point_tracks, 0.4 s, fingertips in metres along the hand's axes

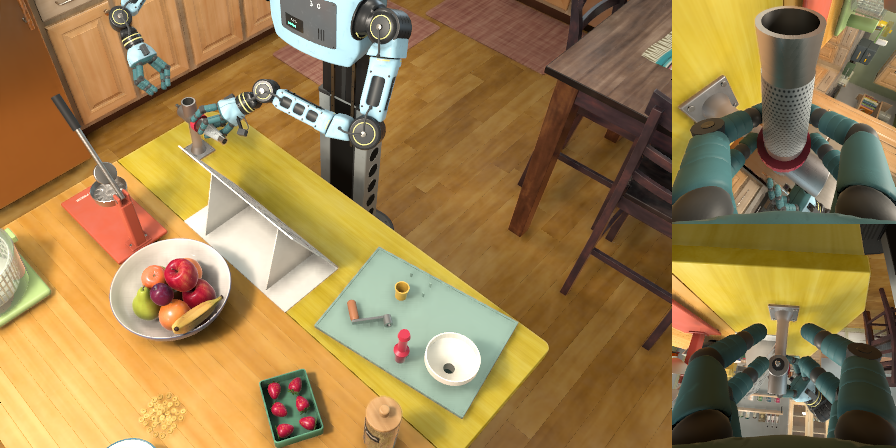R -544 -421 1915, 45 87 21, 70 -49 52, 30, tips 19 -23 131, 19 23 131, -19 23 131, -19 -23 131. L -383 -276 1804, -86 43 27, -39 -22 -90, 15, tips 19 17 128, 19 -14 127, -19 -32 131, -19 32 131. Base. Camera 1360, 1 -63 -77
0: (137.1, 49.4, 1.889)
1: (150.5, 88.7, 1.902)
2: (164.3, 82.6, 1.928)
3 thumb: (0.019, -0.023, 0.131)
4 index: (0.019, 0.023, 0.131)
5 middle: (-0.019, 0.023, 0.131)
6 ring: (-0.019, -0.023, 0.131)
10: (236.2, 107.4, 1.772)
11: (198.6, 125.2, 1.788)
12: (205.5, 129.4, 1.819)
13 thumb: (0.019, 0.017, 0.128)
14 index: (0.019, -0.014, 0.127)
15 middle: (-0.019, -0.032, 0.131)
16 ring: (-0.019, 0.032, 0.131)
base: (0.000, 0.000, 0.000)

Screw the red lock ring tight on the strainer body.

0: (137.4, 49.1, 1.889)
1: (150.7, 88.5, 1.902)
2: (164.6, 82.3, 1.928)
4 index: (0.019, 0.024, 0.131)
10: (242.1, 114.3, 1.807)
11: (201.0, 124.2, 1.793)
12: (203.1, 128.7, 1.810)
13 thumb: (0.019, 0.016, 0.128)
14 index: (0.019, -0.008, 0.124)
15 middle: (-0.019, -0.007, 0.124)
16 ring: (-0.019, 0.007, 0.124)
